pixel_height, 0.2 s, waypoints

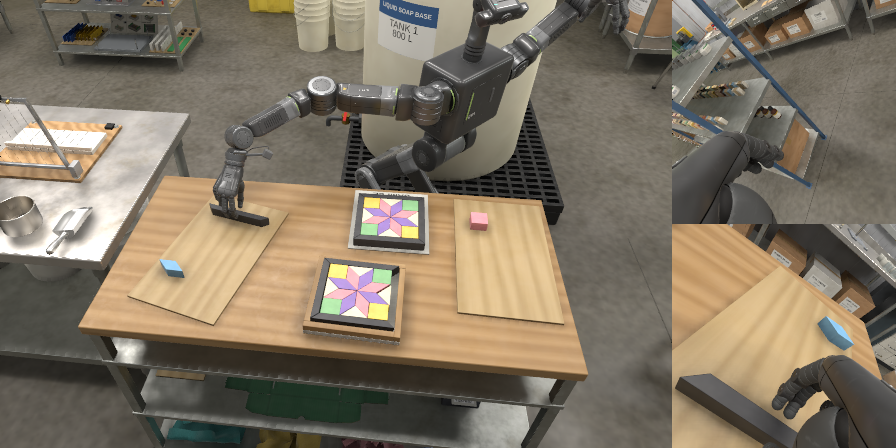R -315 1051 1183, 0 100 0, -33 0 -94, 30, tips 15 24 124, 24 69 125, 7 69 126, -10 40 66, -21 40 59. L 812 648 1582, 0 100 0, -66 0 75, 96, tips 15 12 123, 21 -106 124, 4 -106 125, -13 -107 122, -28 -104 102. Base. Camera 1100, -1 69 73, 100 1 0

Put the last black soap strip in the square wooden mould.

R236210041500500500500t500499500i500500500r500500499l500500500 L599023452 B500500500
